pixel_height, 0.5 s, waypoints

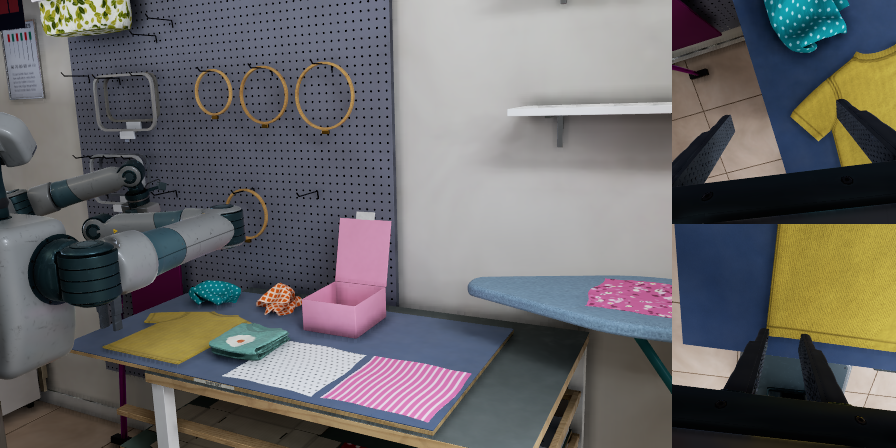R -620 578 1664, 0 100 0, 87 0 -49, 38. L -578 463 1959, 11 98 15, 80 1 -60, 128. Base. Camera 657, -1 20 98, 100 4 0

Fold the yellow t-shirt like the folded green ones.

R110323079 L145262178481485511500 B500500500
